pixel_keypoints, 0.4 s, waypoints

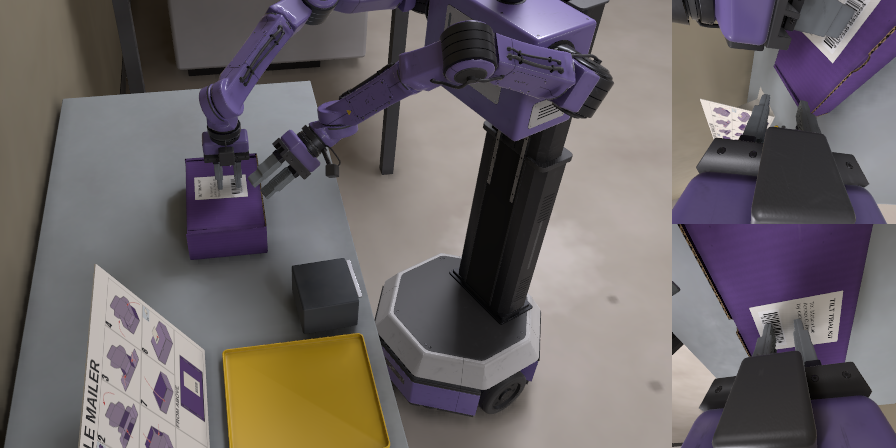R -236 -95 1638, -3 73 68, -99 9 -13, 28. L -154 -80 1540, -76 65 6, 45 45 77, 40. Base. Camera 1147, 2 -73 -68

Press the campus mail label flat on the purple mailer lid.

R390373503405436503383439503 L468388487433459484419439482
